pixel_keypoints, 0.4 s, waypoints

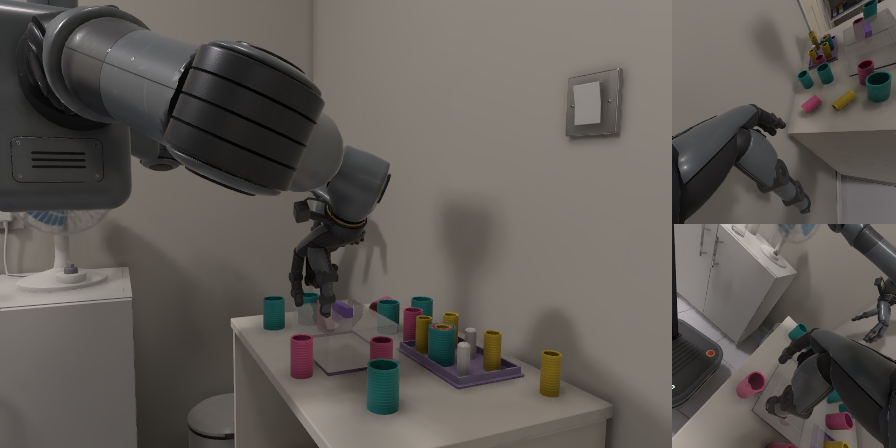R -34 121 809, -1 99 12, -49 -10 86, 35, tips 17 11 123, 27 81 125, 6 44 75, -13 40 66. L -6 33 1304, -1 99 11, -86 -7 50, 96, tips 17 13 122, 29 -106 123, 6 -107 125, -18 -107 121. Camera 319, 1 -99 -10

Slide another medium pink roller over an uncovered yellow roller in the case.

R467529497477650495456637495t500500500i500500500m500500500r500500500 L497447500
